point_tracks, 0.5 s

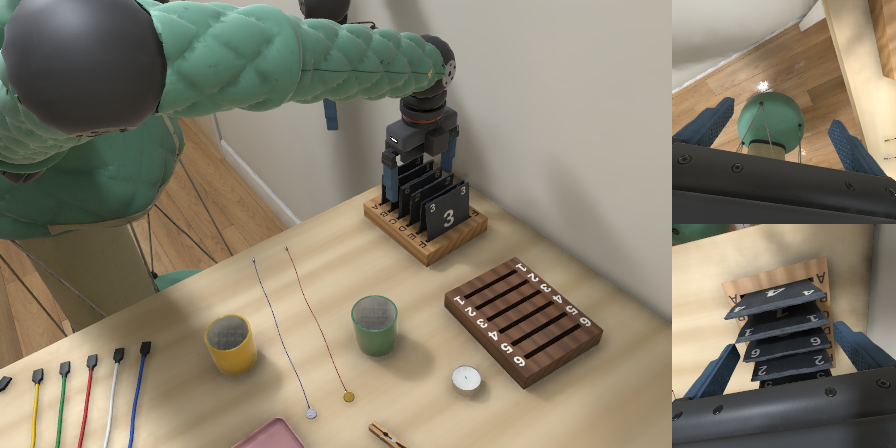R 142 -77 954, 7 72 69, 82 -44 37, 110. L 0 -226 1090, 9 74 67, -12 67 -73, 110. Camera 684, -10 -74 -66
0: (421.2, 117.5, 0.872)
1: (388.7, 193.8, 0.930)
2: (447.2, 162.5, 0.979)
10: (328.8, 47.1, 1.010)
11: (331.0, 124.2, 1.042)
12: (338.9, 89.2, 1.137)

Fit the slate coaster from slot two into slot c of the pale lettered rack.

0: (422.5, 76.5, 0.824)
1: (388.1, 159.6, 0.882)
2: (449.6, 128.5, 0.931)
10: (328.9, 47.0, 1.010)
11: (331.1, 124.1, 1.042)
12: (339.0, 89.2, 1.138)
